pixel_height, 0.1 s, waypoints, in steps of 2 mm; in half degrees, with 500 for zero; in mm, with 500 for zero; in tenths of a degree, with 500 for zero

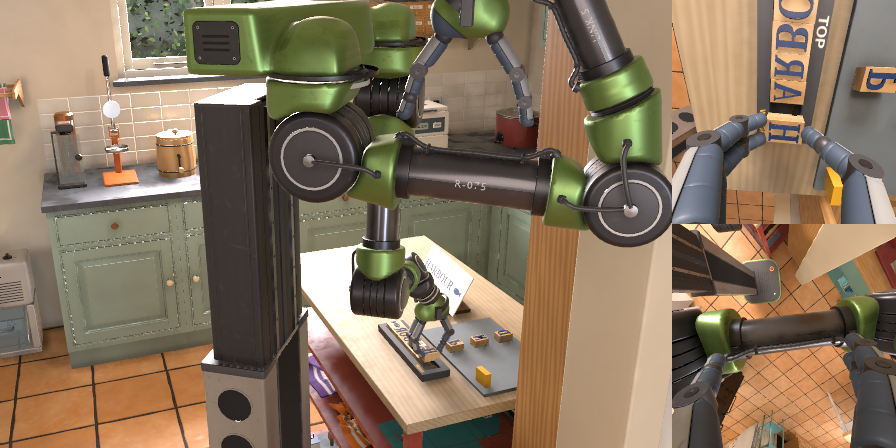R 156 157 857, 0 100 0, 96 0 -27, 126, tips 0 -75 146, 12 74 147, -12 74 147. L 228 903 1587, -2 100 0, 95 2 32, 37, tips 0 27 145, 12 -27 146, -12 -27 147. Base. Camera 1791, 0 33 94, 100 1 0

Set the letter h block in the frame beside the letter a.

R464109817 L428349441500500500485t500488496i500511497m500512497 B501500500
